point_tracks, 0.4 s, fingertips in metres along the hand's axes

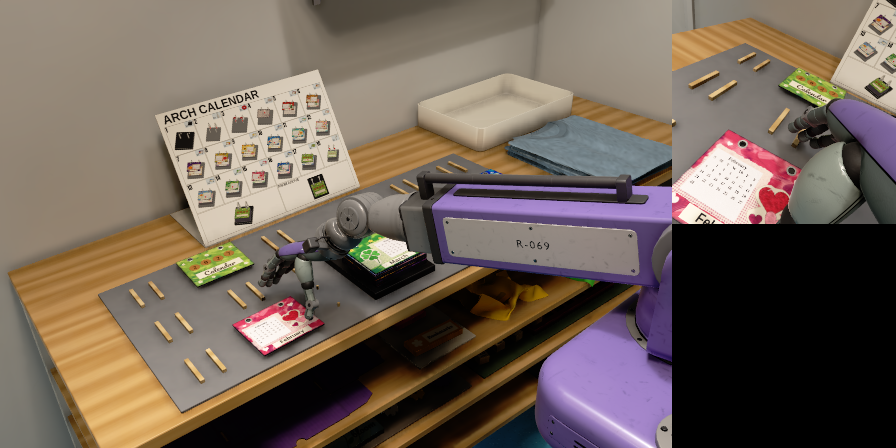R -89 131 1215, -23 93 29, -68 -37 64, 93, tips 15 -15 118, 21 109 116, 4 111 119, -12 111 116, -29 107 95. Base. Camera 785, -6 -86 -51
0: (299.4, 234.5, 1.180)
1: (305.5, 311.2, 1.179)
2: (265.3, 283.2, 1.251)
3 thumb: (0.015, -0.015, 0.118)
4 index: (0.021, 0.109, 0.116)
5 middle: (0.004, 0.111, 0.119)
6 ring: (-0.012, 0.111, 0.116)
7 little: (-0.029, 0.107, 0.095)
base: (0.000, 0.000, 0.000)

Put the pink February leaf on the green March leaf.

0: (295.3, 239.2, 1.173)
1: (302.1, 316.4, 1.171)
2: (261.8, 288.5, 1.244)
3 thumb: (0.015, -0.015, 0.119)
5 middle: (0.004, 0.110, 0.120)
6 ring: (-0.012, 0.110, 0.116)
